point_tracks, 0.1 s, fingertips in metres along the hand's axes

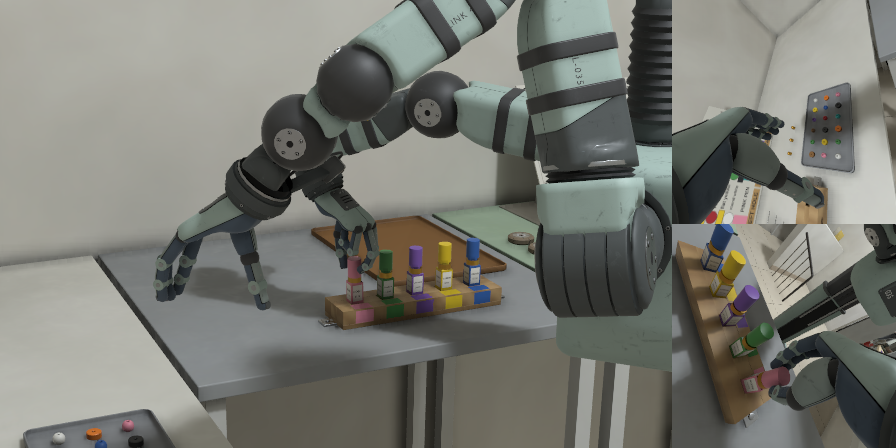R 29 60 1721, -1 95 30, 79 19 -59, 15, tips 5 25 103, 21 51 105, 6 55 105, -8 36 47. L -119 70 1126, 0 96 29, 92 11 -36, 81, tips 13 10 103, 18 -89 104, 3 -89 105, -11 -90 102. Base. Camera 1444, 0 -96 -29
0: (355.0, 186.6, 1.685)
1: (344.9, 259.5, 1.731)
2: (363.2, 264.4, 1.710)
3 thumb: (0.005, 0.025, 0.103)
4 index: (0.021, 0.051, 0.105)
5 middle: (0.006, 0.055, 0.105)
6 ring: (-0.008, 0.036, 0.047)
10: (213.5, 177.0, 1.092)
11: (261.9, 299.5, 1.108)
12: (173.3, 286.1, 1.145)
13 thumb: (0.013, 0.010, 0.103)
14 index: (0.018, -0.089, 0.104)
15 middle: (0.003, -0.089, 0.105)
16 ring: (-0.011, -0.090, 0.102)
base: (0.000, 0.000, 0.000)

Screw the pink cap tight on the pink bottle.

0: (355.7, 183.7, 1.685)
1: (344.0, 256.3, 1.733)
2: (365.1, 261.9, 1.709)
3 thumb: (0.008, 0.021, 0.103)
4 index: (0.021, 0.056, 0.105)
5 middle: (0.006, 0.060, 0.105)
6 ring: (-0.008, 0.035, 0.049)
10: (213.5, 176.9, 1.092)
11: (261.9, 299.5, 1.108)
12: (173.3, 286.0, 1.145)
